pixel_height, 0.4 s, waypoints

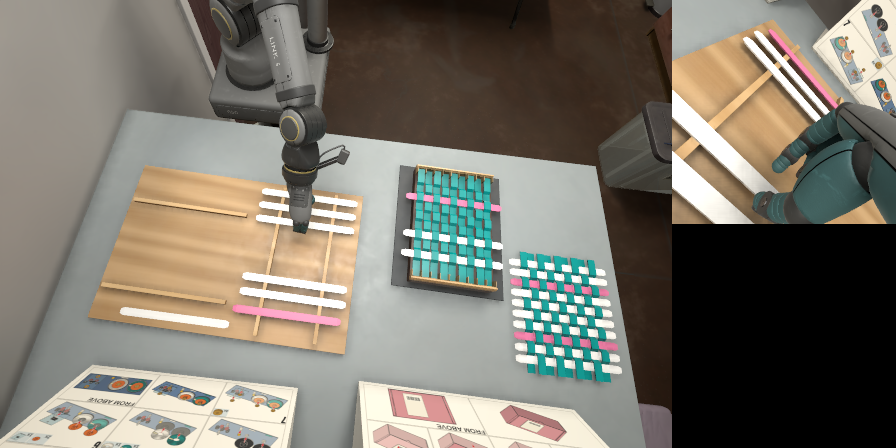R -37 651 231, 0 100 0, -14 0 -99, 11, tips 12 23 104, 13 56 105, 6 36 62. Base. Camera 690, 4 94 33, 100 -5 0

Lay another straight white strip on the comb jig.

R304223025500500499501t500500500i500499500m500500500 B500500500
